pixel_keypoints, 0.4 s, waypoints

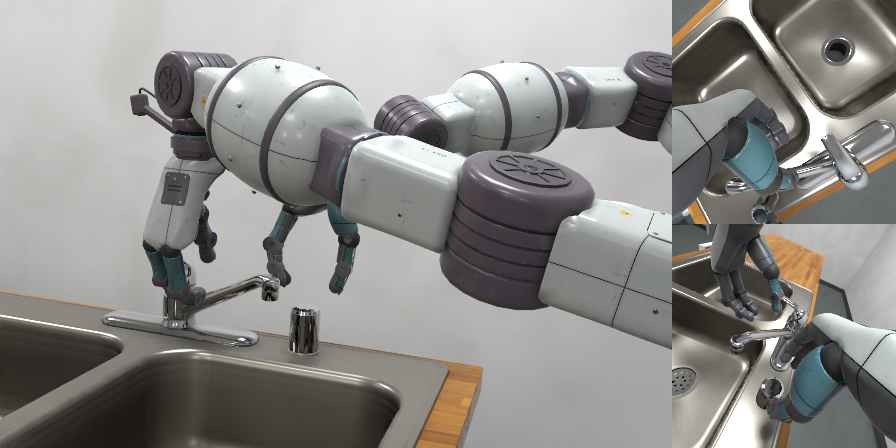R -38 75 1071, -12 99 -3, -95 -11 28, 62, tips 22 17 153, 30 99 155, 6 100 155. L -187 62 1015, 16 67 73, 30 -73 61, 42, tips 22 -27 153, 30 -89 154, 6 -89 154. Camera 362, 6 -98 -17

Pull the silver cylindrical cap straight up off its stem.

R479509499491639500446629497t500508500i500493500m500492500 L333477501t500500500i500500500m500500500
